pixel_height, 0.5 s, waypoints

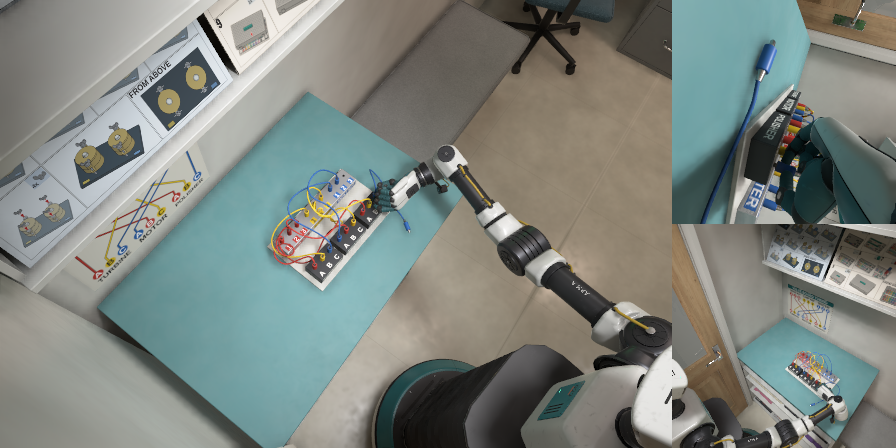R 165 1219 633, -86 44 25, -28 -2 -96, 0, tips 13 37 105, 18 57 109, 7 45 63, -10 43 56, -22 42 51. Base. Camera 1272, 5 91 41, 100 -5 0

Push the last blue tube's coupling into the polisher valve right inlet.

R371195053499500499500t505507496i503484492m500500499r500499500l500500501 B500500500
